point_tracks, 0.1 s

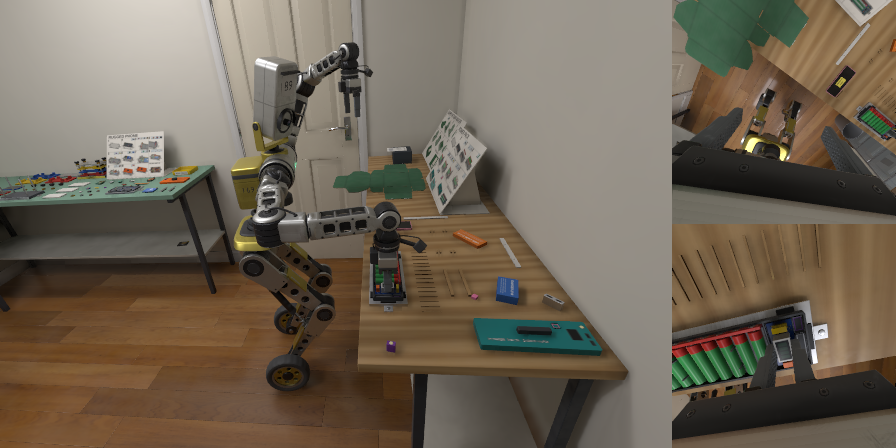R 143 166 895, 8 88 46, -10 47 -88, 21. L 64 -442 1275, 9 88 46, 27 43 -86, 110. Base. Camera 612, -9 -88 -46
0: (386.1, 246.0, 0.840)
1: (386.3, 278.5, 0.913)
2: (386.9, 287.7, 0.877)
10: (349.3, 77.6, 1.220)
11: (356.8, 113.0, 1.219)
12: (346.3, 108.8, 1.332)
base: (0.000, 0.000, 0.000)

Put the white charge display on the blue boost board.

0: (386.1, 245.5, 0.839)
1: (386.5, 280.2, 0.903)
2: (386.7, 284.8, 0.885)
10: (349.4, 77.5, 1.219)
11: (356.9, 112.9, 1.219)
12: (346.4, 108.7, 1.331)
